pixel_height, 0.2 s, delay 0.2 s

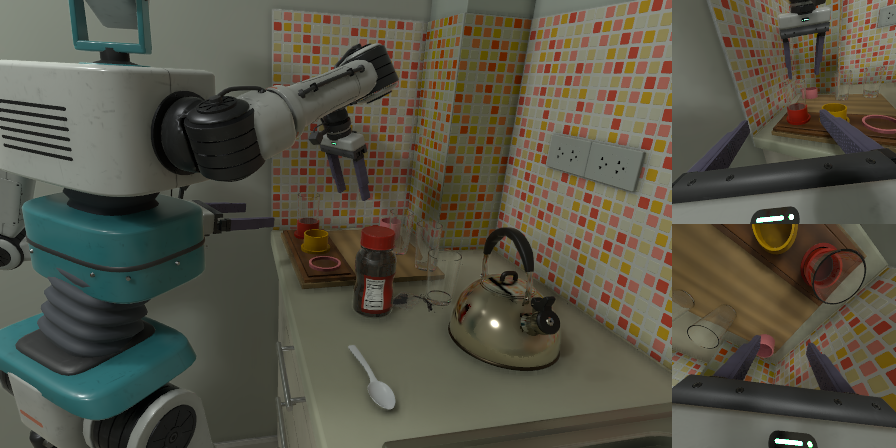R 60 291 1164, 27 93 24, -66 0 75, 84. L -189 338 1063, 76 13 63, 64 1 -77, 128. Base. Camera 437, 2 32 95, 100 -5 0

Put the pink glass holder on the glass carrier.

R379203107504495496500 L254213099 B500500500
